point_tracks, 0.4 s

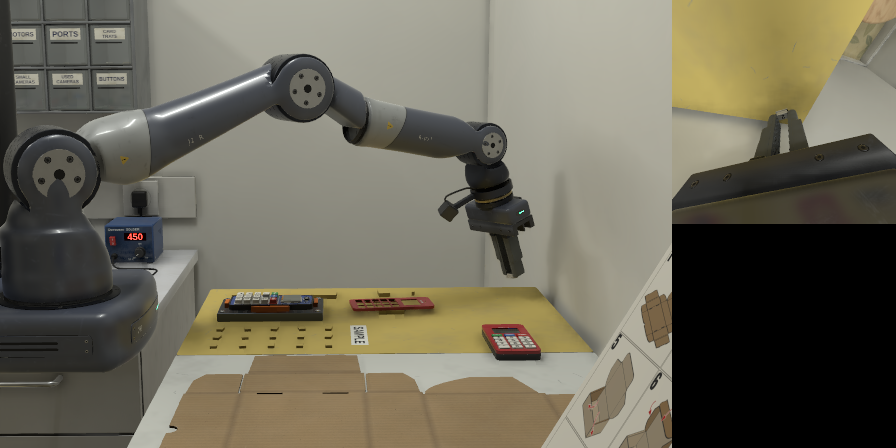R 298 74 1616, 29 91 28, -53 -9 84, 13. Base. Camera 393, -1 -99 -17
0: (494.1, 201.2, 1.582)
1: (518.3, 267.9, 1.602)
2: (504.8, 265.3, 1.630)
base: (0.000, 0.000, 0.000)

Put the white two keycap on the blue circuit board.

0: (443.7, 192.5, 1.556)
1: (467.6, 261.1, 1.573)
2: (458.0, 258.4, 1.600)
